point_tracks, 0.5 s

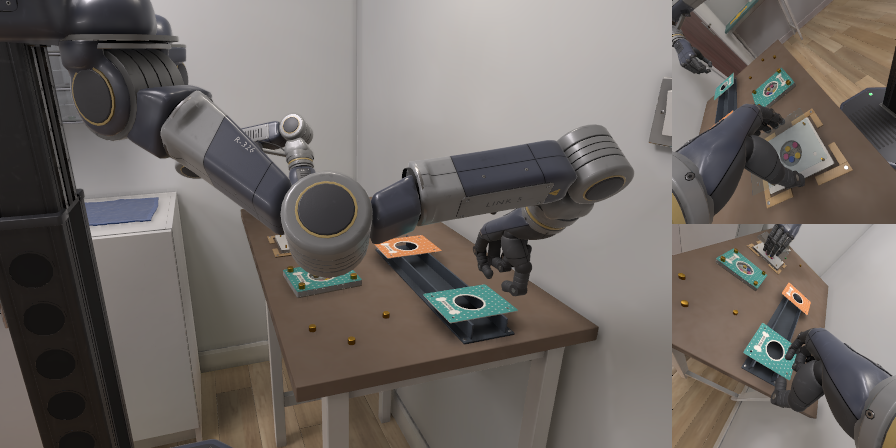R 240 92 684, 1 94 34, -27 -33 90, 17, tips 17 24 106, 17 69 108, 6 43 74, -10 41 66, -22 39 59. L -85 8 1072, -4 95 32, -28 -31 91, 88, tips 15 4 124, 21 -99 126, 4 -99 126, -12 -98 122, -27 -95 106. Base. Camera 416, -1 -94 -34
0: (506.0, 208.5, 0.642)
1: (504.3, 291.1, 0.667)
2: (489.5, 279.8, 0.700)
3: (0.017, 0.024, 0.106)
4: (0.017, 0.069, 0.108)
5: (0.006, 0.043, 0.074)
6: (-0.010, 0.041, 0.066)
7: (-0.022, 0.039, 0.059)
10: (298.9, 175.8, 1.034)
11: (293.7, 219.2, 1.120)
12: (303.4, 234.1, 1.023)
13: (0.015, 0.004, 0.124)
14: (0.021, -0.099, 0.126)
15: (0.004, -0.099, 0.126)
16: (-0.012, -0.098, 0.122)
17: (-0.027, -0.095, 0.106)
base: (0.000, 0.000, 0.000)

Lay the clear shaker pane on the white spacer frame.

0: (506.3, 208.6, 0.642)
1: (504.5, 291.3, 0.667)
2: (489.7, 280.0, 0.700)
4: (0.017, 0.069, 0.107)
6: (-0.010, 0.041, 0.065)
7: (-0.021, 0.039, 0.059)
10: (299.5, 178.6, 1.036)
11: (294.2, 221.7, 1.123)
12: (303.7, 236.8, 1.026)
13: (0.015, 0.002, 0.125)
14: (0.021, -0.098, 0.126)
15: (0.004, -0.100, 0.125)
16: (-0.013, -0.098, 0.122)
17: (-0.027, -0.096, 0.106)
